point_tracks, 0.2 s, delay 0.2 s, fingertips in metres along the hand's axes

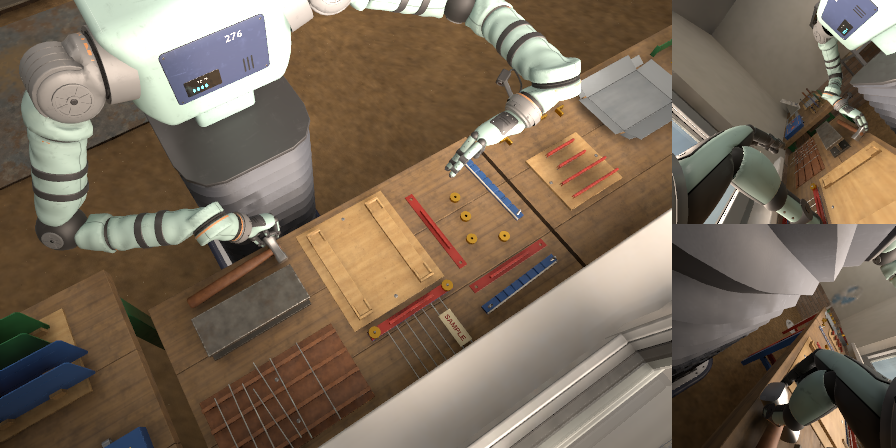R -156 36 1058, 13 55 82, 80 -55 24, 13, tips 14 21 104, 13 55 105, 5 37 53. L 240 -118 838, -37 60 71, 67 -36 65, 81, tips 13 11 103, 18 -86 105, 3 -90 105. Base. Camera 1001, 0 -43 -90
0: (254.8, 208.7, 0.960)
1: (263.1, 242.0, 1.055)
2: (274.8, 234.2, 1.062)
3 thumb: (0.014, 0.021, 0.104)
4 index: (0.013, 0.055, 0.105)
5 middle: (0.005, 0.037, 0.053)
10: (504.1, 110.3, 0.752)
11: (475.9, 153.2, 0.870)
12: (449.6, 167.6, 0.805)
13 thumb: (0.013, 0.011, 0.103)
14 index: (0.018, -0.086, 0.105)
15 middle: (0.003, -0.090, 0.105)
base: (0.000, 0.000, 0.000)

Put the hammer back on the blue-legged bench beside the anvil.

0: (256.6, 211.3, 0.971)
1: (267.7, 245.0, 1.063)
2: (274.8, 240.4, 1.068)
3 thumb: (0.013, 0.038, 0.099)
4 index: (0.015, 0.038, 0.099)
10: (504.2, 110.4, 0.752)
11: (475.9, 153.3, 0.871)
12: (449.6, 167.6, 0.805)
14 index: (0.018, -0.090, 0.104)
